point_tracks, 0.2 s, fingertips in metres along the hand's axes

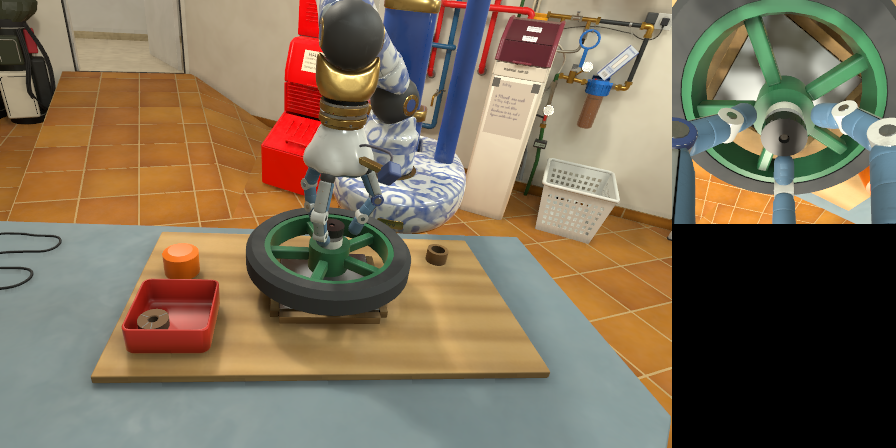R -6 2 617, -9 86 49, -98 1 -21, 50, tips 0 -33 146, 28 16 146, -28 16 147. Camera 1277, 9 -87 -49
0: (339.1, 144.2, 0.558)
1: (354.6, 224.3, 0.625)
2: (306.7, 225.0, 0.610)
3 thumb: (0.000, -0.033, 0.146)
4 index: (0.028, 0.016, 0.146)
5 middle: (-0.028, 0.016, 0.147)

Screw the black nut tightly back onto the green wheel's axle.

0: (338.8, 144.1, 0.558)
1: (349.6, 218.7, 0.638)
2: (310.8, 231.1, 0.597)
4 index: (0.029, 0.016, 0.146)
5 middle: (-0.029, 0.017, 0.146)
